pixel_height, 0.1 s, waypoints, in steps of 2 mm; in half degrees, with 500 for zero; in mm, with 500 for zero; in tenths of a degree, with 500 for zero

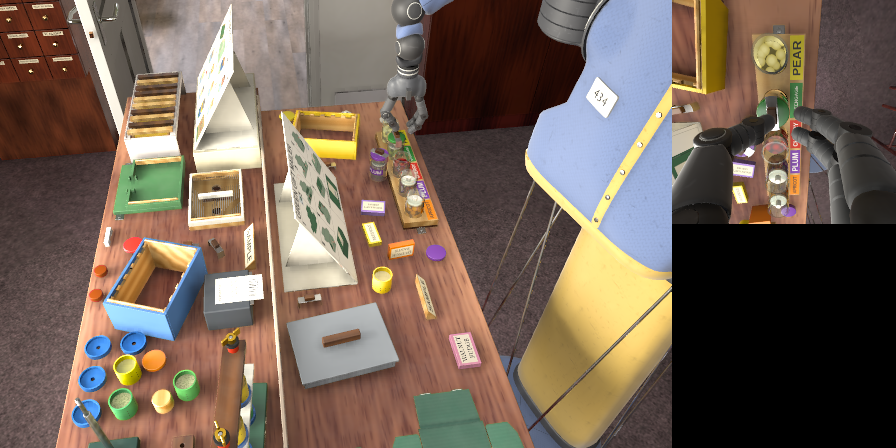R 206 1031 1424, 2 100 1, 100 -2 6, 23, tips 0 -23 177, 15 22 178, -15 22 178. Base. Camera 1956, 0 72 70, 100 0 0

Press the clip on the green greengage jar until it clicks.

R404126459500500501499t500500500i500500500m500500500 B500500500
